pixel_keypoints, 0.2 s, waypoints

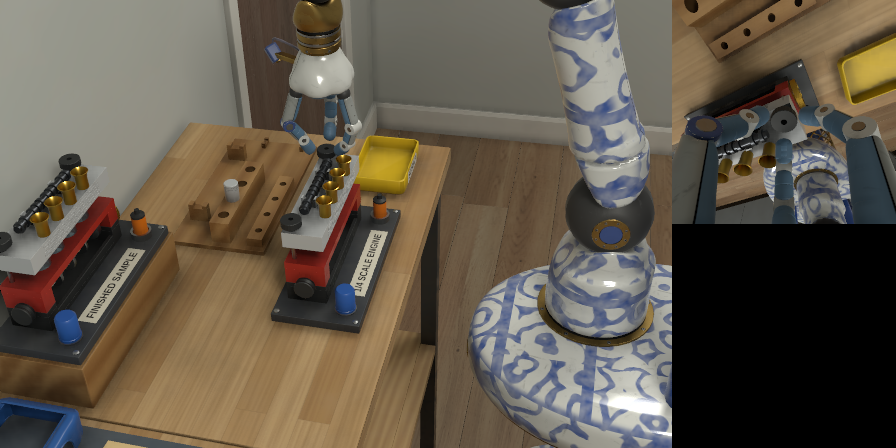R -14 -120 1366, 5 80 60, 94 -24 24, 33, tips 0 -25 147, 21 12 146, -21 12 146. Base. Camera 872, -5 -80 -60

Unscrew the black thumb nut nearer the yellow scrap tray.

R485272504474388504505377504t500503500i498499500m502499500
